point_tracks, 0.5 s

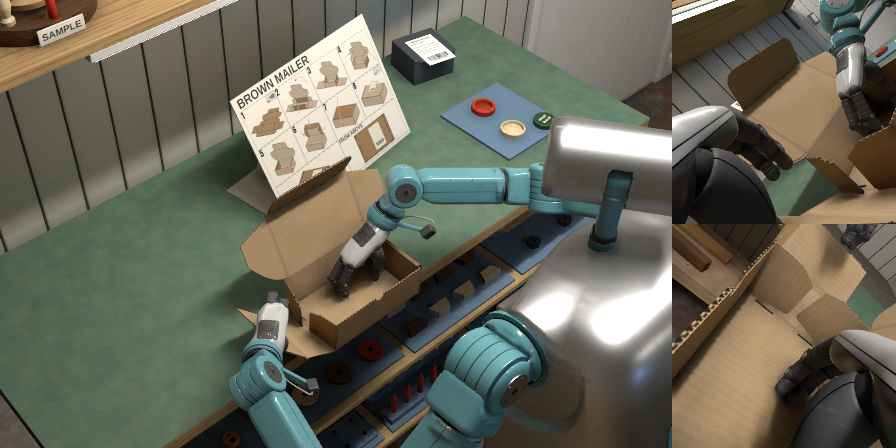R 47 116 1897, 0 72 70, -85 37 -38, 56, tips 15 12 125, 21 82 125, 4 82 125. L -101 188 1704, 1 21 98, -3 98 -21, 59, tips 15 -9 124, 21 -82 125, 4 -83 125. Base. Camera 2197, -1 -72 -69
0: (359.7, 239.2, 1.813)
1: (374.7, 274.5, 1.912)
2: (342.5, 289.7, 1.883)
3: (0.015, 0.012, 0.125)
4: (0.021, 0.082, 0.125)
5: (0.004, 0.082, 0.125)
10: (272.7, 321.5, 1.587)
11: (277.1, 351.5, 1.696)
12: (278.8, 306.9, 1.712)
13: (0.015, -0.009, 0.124)
14: (0.021, -0.082, 0.125)
15: (0.004, -0.083, 0.125)
base: (0.000, 0.000, 0.000)

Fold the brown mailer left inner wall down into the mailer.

0: (360.3, 245.8, 1.826)
1: (376.5, 280.0, 1.924)
2: (345.2, 295.6, 1.897)
3: (0.015, 0.014, 0.125)
4: (0.020, 0.079, 0.126)
5: (0.004, 0.087, 0.127)
10: (292.5, 267.7, 1.600)
11: (298.7, 309.0, 1.699)
12: (311.8, 269.7, 1.722)
13: (0.014, -0.012, 0.124)
14: (0.021, -0.083, 0.125)
